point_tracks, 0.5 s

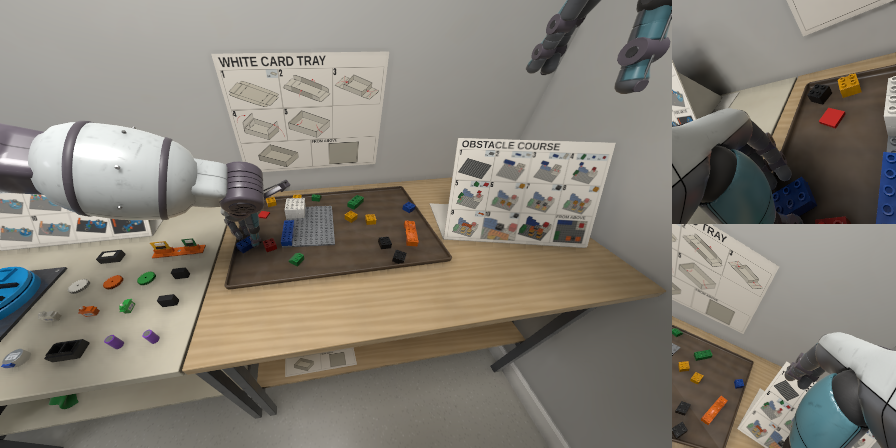R 310 -200 284, 0 75 66, 3 -66 75, 119, tips 21 -14 152, 30 130 154, 6 130 155. L -258 37 662, 0 75 66, 75 43 -50, 41, tips 22 -28 153, 30 -89 154, 6 -89 154. Base. Head 2 41. Camera 504, 0 -75 -66
0: (674.0, -95.1, 0.205)
1: (632.5, 73.4, 0.232)
2: (542.9, 58.8, 0.336)
3: (0.021, -0.014, 0.152)
4: (0.030, 0.130, 0.154)
5: (0.006, 0.130, 0.155)
10: (235.8, 202.4, 0.583)
11: (253.6, 240.3, 0.647)
12: (242.3, 230.8, 0.677)
13: (0.022, -0.028, 0.153)
14: (0.030, -0.089, 0.154)
15: (0.006, -0.089, 0.154)
base: (0.000, 0.000, 0.000)
head: (0.032, 0.720)

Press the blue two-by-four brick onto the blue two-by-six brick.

0: (674.3, -95.3, 0.205)
1: (632.8, 73.3, 0.232)
2: (543.1, 58.8, 0.336)
10: (236.6, 204.9, 0.588)
11: (254.1, 242.1, 0.652)
12: (243.0, 232.8, 0.682)
14: (0.030, -0.087, 0.154)
